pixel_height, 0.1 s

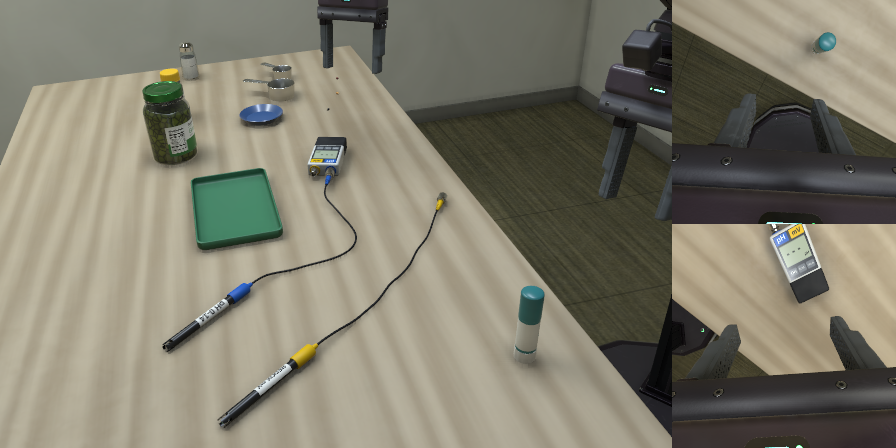R 6 397 1127, -5 99 -15, -87 3 49, 85. L 281 355 578, -18 97 -18, -59 4 80, 52. Camera 565, -3 54 84, 100 5 0

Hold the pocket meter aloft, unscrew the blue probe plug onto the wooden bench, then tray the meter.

R342078143490487505500 L620196208488515511497
